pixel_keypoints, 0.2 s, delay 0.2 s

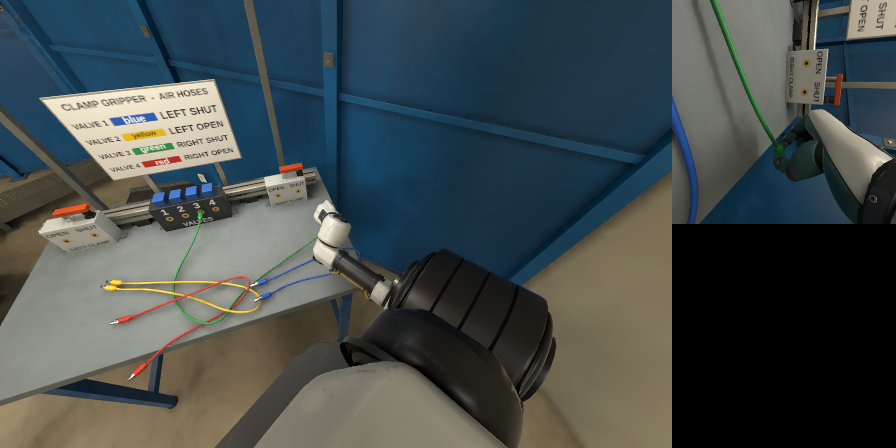R -5 -18 852, 44 2 90, -78 -49 39, 3, tips 16 35 124, 16 60 125, 7 45 62, -10 42 56, -22 42 51. Base. Head -48 49. Camera 688, 0 -65 -76

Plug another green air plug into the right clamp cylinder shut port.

R478490502491485513488484506t502517494i503483493m500500500r500499501l500500500 B500500500
